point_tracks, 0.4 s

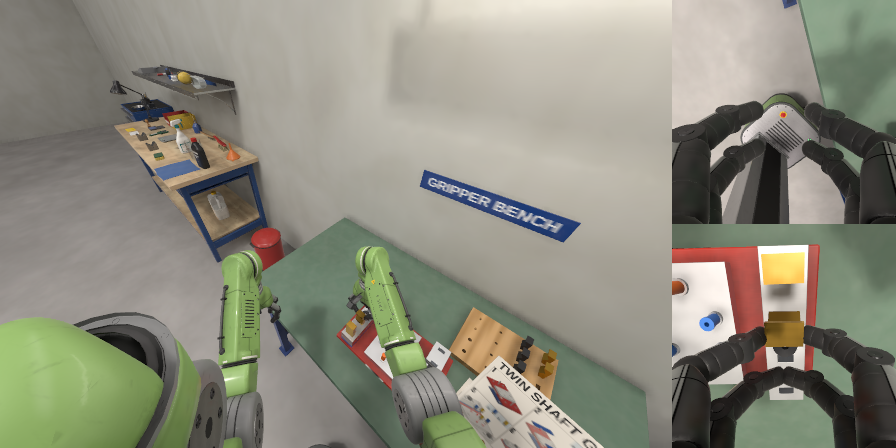R 100 296 770, 0 77 64, -72 -44 54, 23, tips 19 -19 146, 18 20 146, -18 4 141, -18 -6 141. L -233 303 722, 0 77 64, 90 -28 33, 33, tips 18 24 147, 18 -25 147, -18 -25 147, -18 25 146. Base. Camera 904, 0 -77 -64
0: (367.2, 288.6, 0.693)
1: (369.0, 313.2, 0.758)
2: (359.2, 305.0, 0.781)
3: (0.019, -0.019, 0.146)
4: (0.018, 0.020, 0.146)
5: (-0.018, 0.004, 0.141)
6: (-0.018, -0.006, 0.141)
10: (253.8, 296.1, 0.645)
11: (270.8, 313.5, 0.731)
12: (254.2, 320.4, 0.713)
13: (0.018, 0.024, 0.147)
14: (0.018, -0.025, 0.147)
15: (-0.018, -0.025, 0.147)
16: (-0.018, 0.025, 0.146)
base: (0.000, 0.000, 0.000)

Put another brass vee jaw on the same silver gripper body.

0: (366.9, 290.4, 0.699)
1: (367.0, 313.2, 0.768)
2: (360.6, 307.9, 0.783)
3: (0.018, 0.012, 0.130)
4: (0.017, -0.023, 0.120)
5: (-0.018, -0.022, 0.124)
6: (-0.018, 0.021, 0.124)
10: (253.9, 296.2, 0.645)
11: (270.7, 313.6, 0.731)
12: (254.4, 320.4, 0.713)
13: (0.018, 0.025, 0.147)
15: (-0.018, -0.024, 0.147)
